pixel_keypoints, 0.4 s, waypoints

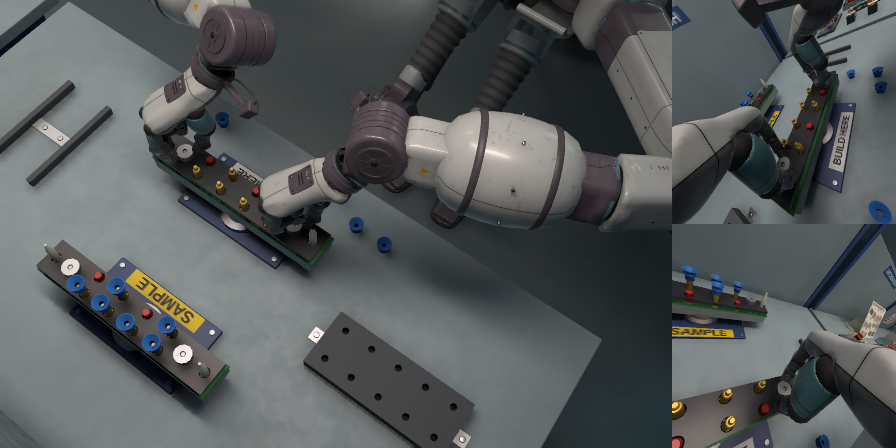R -251 -123 1128, -2 45 89, -98 17 -10, 9, tips 20 37 153, 24 79 154, 9 55 79. L -66 -2 1071, -2 47 88, 98 -16 10, 8, tips 23 -38 153, 23 -79 154, 9 -54 80. Base. Camera 1058, 2 -45 -89

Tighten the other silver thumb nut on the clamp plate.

R334323499355386499342388500t503514496i501488496m500500500 L454440500463497500450499501t499485496i502514496m500498499 B500500500
